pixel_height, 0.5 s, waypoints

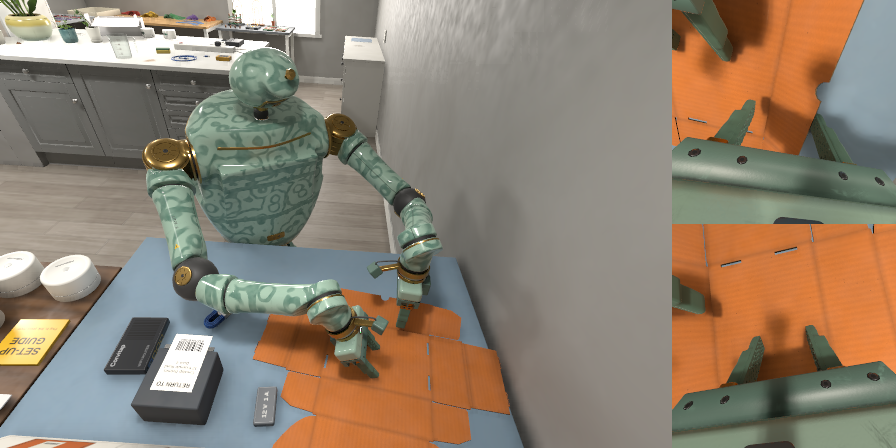R 119 672 363, 55 83 -8, -14 -1 -99, 55. L 192 636 471, -1 100 -5, 18 5 98, 71. Base. Camera 690, 3 63 78, 100 -5 0

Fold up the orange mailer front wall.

R372362005500499502501 L402333072498500500498 B500500500
